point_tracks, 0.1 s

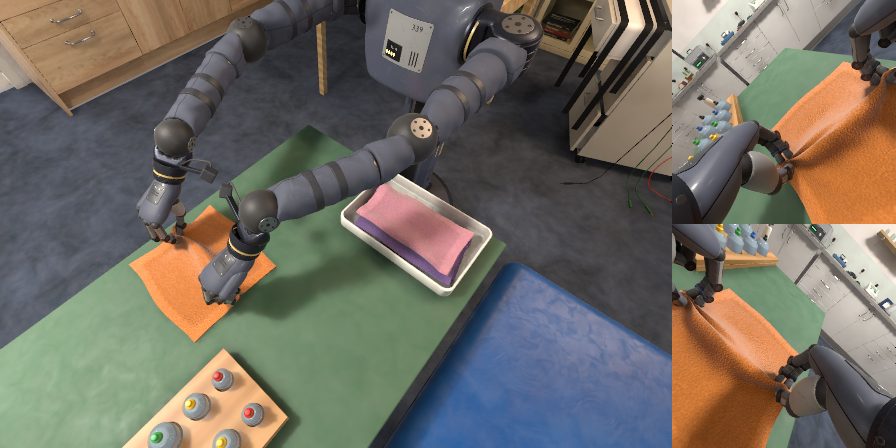R -359 21 765, 0 57 82, -55 69 -47, 2, tips 16 41 122, 23 60 125, 6 57 124, -10 43 56, -22 42 51. L -216 134 688, -1 56 83, 78 -52 36, 5, tips 16 -40 122, 24 -61 124, 6 -59 124, -10 -43 56, -22 -42 51. Base. Camera 679, 0 -56 -83
0: (153.2, 199.3, 0.666)
1: (180.3, 229.0, 0.770)
2: (172.7, 235.8, 0.760)
3: (0.016, 0.041, 0.122)
4: (0.023, 0.060, 0.125)
5: (0.006, 0.057, 0.124)
6: (-0.010, 0.043, 0.056)
7: (-0.022, 0.042, 0.051)
10: (212.0, 260.8, 0.589)
11: (234.6, 285.0, 0.693)
12: (223.7, 292.2, 0.684)
13: (0.016, -0.040, 0.122)
14: (0.024, -0.061, 0.124)
15: (0.006, -0.059, 0.124)
16: (-0.010, -0.043, 0.056)
17: (-0.022, -0.042, 0.051)
base: (0.000, 0.000, 0.000)

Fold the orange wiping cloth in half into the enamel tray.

0: (150.9, 195.7, 0.658)
1: (178.3, 226.5, 0.762)
2: (171.2, 232.8, 0.752)
3: (0.016, 0.049, 0.120)
4: (0.022, 0.054, 0.124)
5: (0.006, 0.053, 0.122)
10: (210.1, 257.8, 0.581)
11: (232.1, 283.5, 0.683)
12: (223.3, 289.3, 0.676)
13: (0.016, -0.048, 0.119)
14: (0.023, -0.057, 0.123)
15: (0.006, -0.055, 0.122)
17: (-0.021, -0.041, 0.052)
